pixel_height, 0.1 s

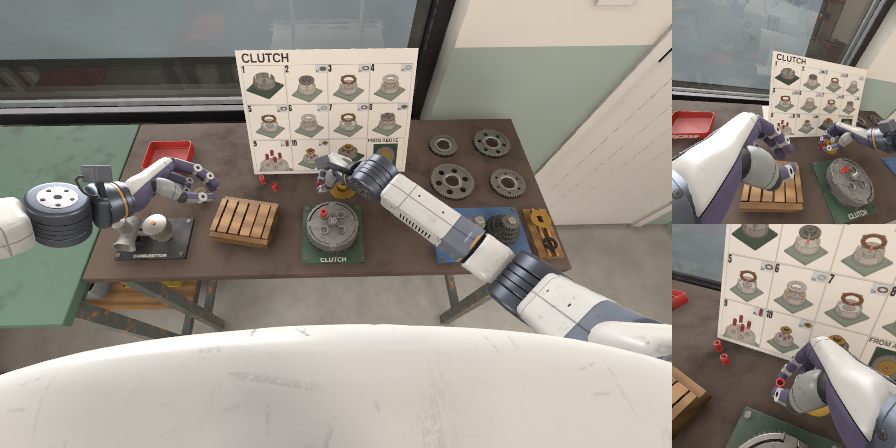R -39 640 458, -50 86 -2, -3 0 100, 2, tips 15 34 124, 16 58 126, 7 44 66, -9 41 58, -21 41 52. L -244 490 337, 76 64 8, 11 0 -99, 12, tips 15 -34 124, 23 -61 126, 6 -60 125, -10 -40 66, -22 -39 60. Base. Head -1 62. Camera 691, 0 88 47, 100 0 0

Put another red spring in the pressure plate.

R324182092500493500498t500509497i501492497m500501499r499501499l500500500 L209189201t500500500i500500500m500500500r500500500l500500500
